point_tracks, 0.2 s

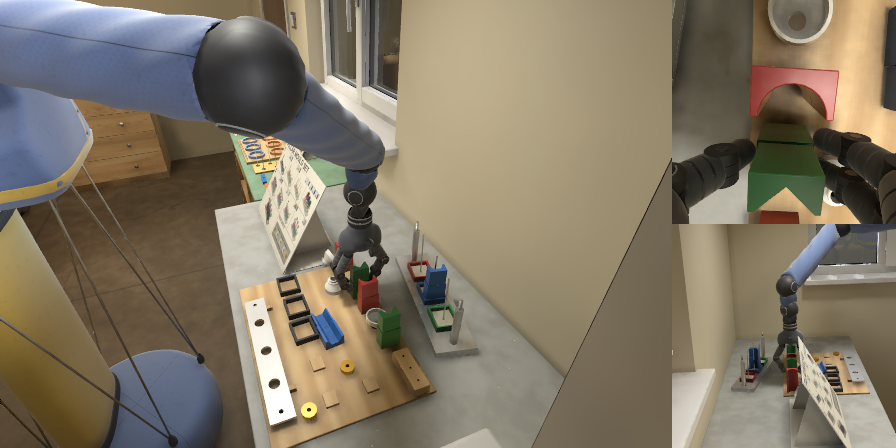R 63 146 994, 3 84 54, -94 21 -27, 49, tips 0 -37 176, 15 35 178, -15 35 178. Base. Camera 1471, -4 -84 -54
0: (358.9, 241.1, 0.930)
1: (370.7, 274.5, 1.004)
2: (346.6, 280.9, 0.985)
3: (0.000, -0.037, 0.176)
4: (0.015, 0.035, 0.178)
5: (-0.015, 0.035, 0.178)
base: (0.000, 0.000, 0.000)

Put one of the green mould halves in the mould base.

0: (358.8, 241.0, 0.930)
1: (369.8, 274.7, 1.003)
2: (347.5, 280.6, 0.986)
3: (0.000, -0.034, 0.176)
4: (0.015, 0.032, 0.178)
5: (-0.015, 0.032, 0.178)
